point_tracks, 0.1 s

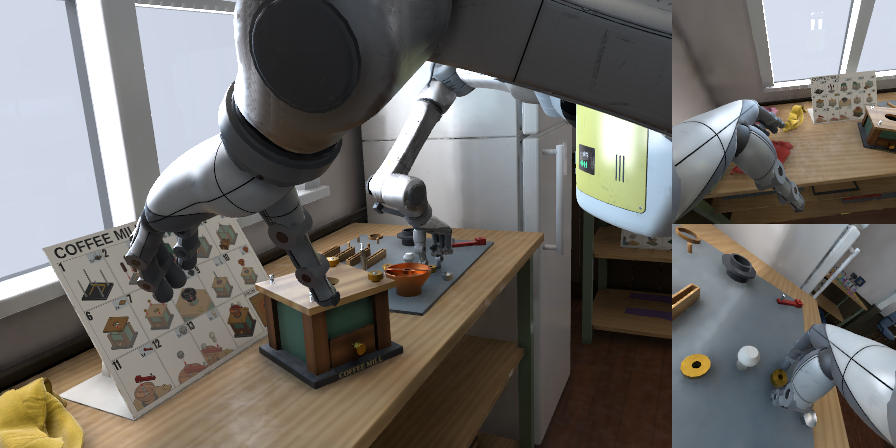R 236 102 1464, 9 97 22, 69 -22 69, 20, tips 14 25 134, 16 76 135, 7 47 80, -11 44 71. L -64 37 446, 15 71 68, 95 9 -31, 104, tips 9 10 133, 25 -112 135, 6 -113 135, -11 -113 131. Base. Camera 473, -8 -97 -23
0: (428.3, 217.0, 1.437)
1: (426.0, 266.8, 1.451)
2: (435.6, 262.4, 1.478)
3: (0.014, 0.025, 0.134)
4: (0.016, 0.076, 0.135)
5: (0.007, 0.047, 0.080)
6: (-0.011, 0.044, 0.071)
10: (200.8, 142.8, 0.364)
11: (327.9, 282.0, 0.427)
12: (178.3, 262.7, 0.465)
13: (0.009, 0.010, 0.133)
14: (0.025, -0.112, 0.135)
15: (0.006, -0.113, 0.135)
16: (-0.011, -0.113, 0.131)
base: (0.000, 0.000, 0.000)

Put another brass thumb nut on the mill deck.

0: (428.1, 217.0, 1.437)
1: (426.2, 266.5, 1.452)
2: (434.9, 262.5, 1.477)
3: (0.015, 0.028, 0.134)
4: (0.016, 0.072, 0.135)
10: (200.5, 142.9, 0.364)
11: (327.7, 282.2, 0.427)
12: (178.1, 262.8, 0.465)
